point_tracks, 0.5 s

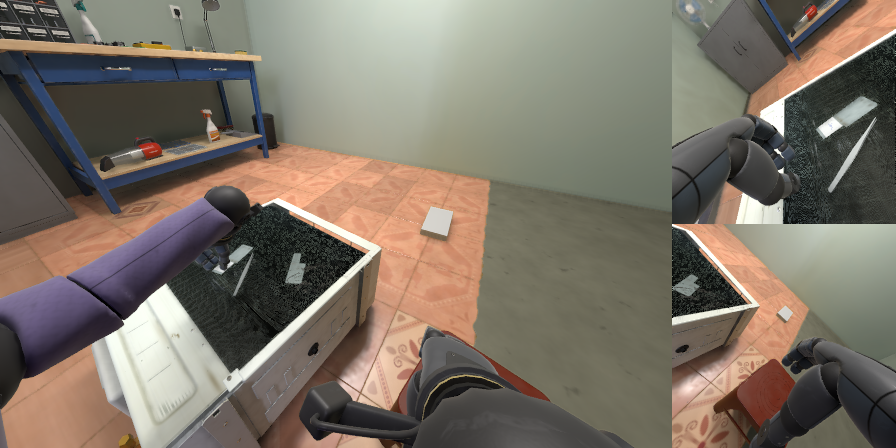R 94 184 237, 0 83 56, 52 -48 71, 83, tips 17 -11 104, 26 92 107, 7 92 107. L -274 90 517, -1 83 56, 96 17 -23, 16, tips 17 -25 105, 26 -56 107, 7 -56 107. Camera 780, 0 -83 -56
0: (458.0, 334.3, 0.170)
1: (409.6, 455.9, 0.201)
2: (433.8, 354.0, 0.274)
3: (0.017, -0.011, 0.104)
4: (0.026, 0.092, 0.107)
5: (0.007, 0.092, 0.107)
10: (198.4, 218.6, 0.449)
11: (222.5, 263.9, 0.513)
12: (209.4, 260.6, 0.521)
13: (0.017, -0.025, 0.105)
14: (0.026, -0.056, 0.107)
15: (0.007, -0.056, 0.107)

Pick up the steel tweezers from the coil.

0: (458.0, 334.4, 0.171)
1: (409.6, 455.7, 0.201)
2: (433.7, 353.9, 0.274)
10: (206.1, 218.8, 0.481)
11: (228.6, 260.1, 0.549)
12: (213.7, 260.0, 0.548)
13: (0.017, -0.024, 0.106)
